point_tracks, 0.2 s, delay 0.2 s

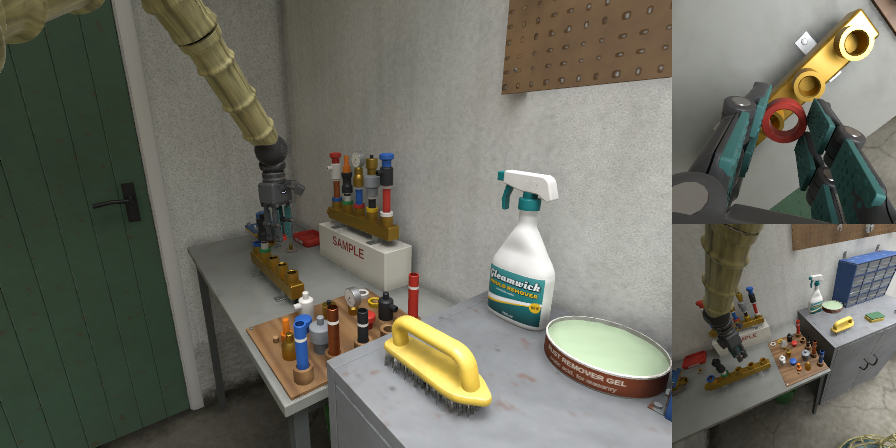R -160 25 974, 5 96 27, -50 26 -83, 33. Camera 449, -4 -96 -28
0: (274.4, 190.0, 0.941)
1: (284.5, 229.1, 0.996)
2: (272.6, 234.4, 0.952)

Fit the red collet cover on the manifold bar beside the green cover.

0: (266.6, 204.8, 0.978)
1: (275.3, 242.2, 1.029)
2: (266.0, 246.8, 0.993)
